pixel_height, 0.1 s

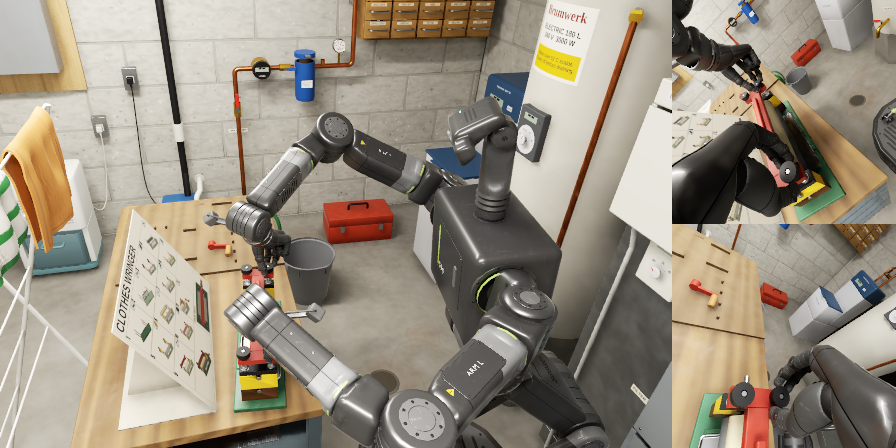R -145 728 946, 0 100 0, 30 -1 95, 24, tips 14 27 125, 24 66 126, 7 67 126, -10 43 56, -22 42 51. L -111 729 678, 0 100 0, 11 0 -99, 24, tips 15 -26 124, 24 -66 127, 6 -66 125, -10 -41 56, -22 -42 51. Base. Camera 881, 2 54 84, 100 -3 0

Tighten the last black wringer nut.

R267264155500456500509t501496499i499505499m500504499r500498503l500499502 L269347154500457500505t500501500i500497499m500497500r500499500l500500500 B500500500
